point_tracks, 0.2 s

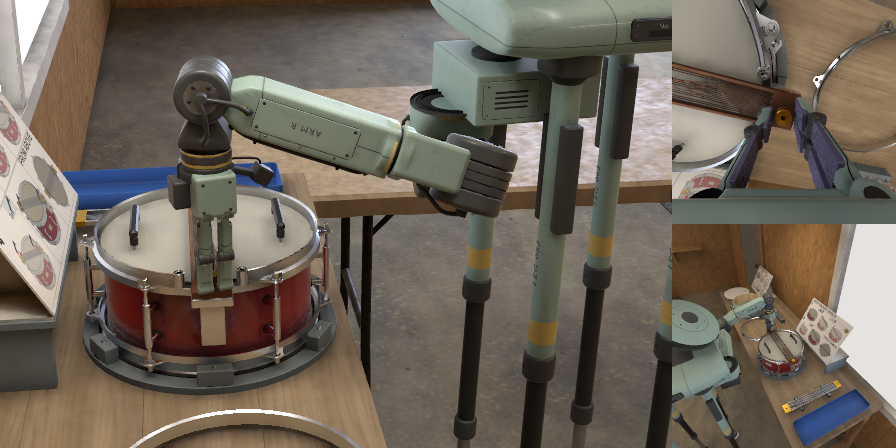R -162 62 1450, -1 91 41, 38 38 -84, 27. Base. Camera 1658, 1 -91 -41
0: (206.3, 184.8, 1.400)
1: (204.5, 263.1, 1.470)
2: (215.0, 278.4, 1.430)
base: (0.000, 0.000, 0.000)

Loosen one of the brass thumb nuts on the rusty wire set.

0: (206.3, 184.8, 1.400)
1: (206.2, 262.8, 1.470)
2: (213.2, 278.7, 1.429)
